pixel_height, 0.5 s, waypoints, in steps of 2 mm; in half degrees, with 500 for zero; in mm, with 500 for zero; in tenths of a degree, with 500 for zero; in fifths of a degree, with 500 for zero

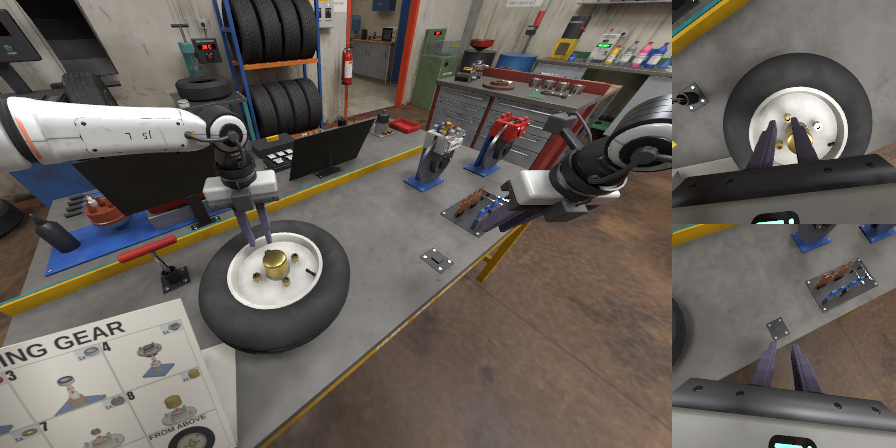R 339 326 347, 0 91 42, 100 0 0, 27. L -182 393 371, 0 100 0, 97 0 25, 27. Base. Head 0 43. Camera 1366, 0 68 73, 100 0 0

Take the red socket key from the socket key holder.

R494224520 L223231497500542500527 B500500500
